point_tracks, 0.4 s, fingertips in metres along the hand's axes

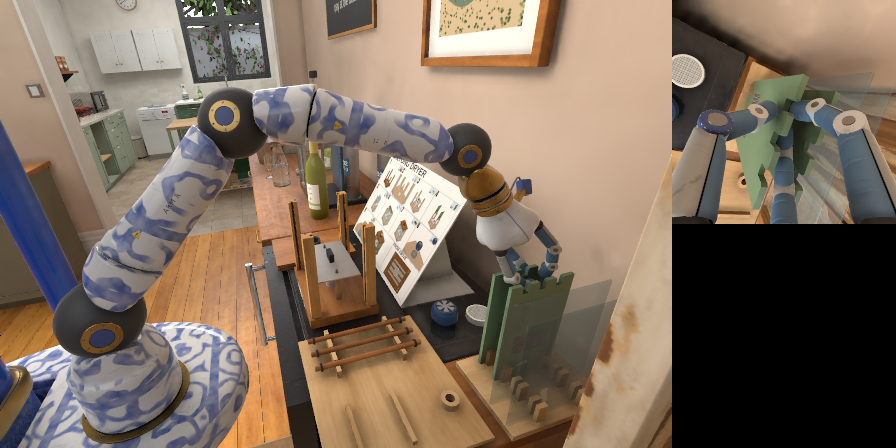R 326 83 568, 58 75 32, 17 28 -95, 15, tips 0 -15 147, 13 8 147, -14 8 146. Base. Camera 539, -6 -90 -44
0: (501.0, 218.5, 0.529)
1: (524.3, 268.7, 0.585)
2: (539.3, 277.4, 0.552)
3 thumb: (0.000, -0.015, 0.147)
4 index: (0.013, 0.008, 0.147)
5 middle: (-0.014, 0.008, 0.146)
base: (0.000, 0.000, 0.000)

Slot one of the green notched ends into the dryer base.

0: (500.5, 222.4, 0.532)
1: (526.7, 273.7, 0.580)
2: (535.3, 278.7, 0.561)
3 thumb: (0.000, -0.013, 0.146)
4 index: (0.007, 0.004, 0.147)
5 middle: (-0.009, 0.005, 0.146)
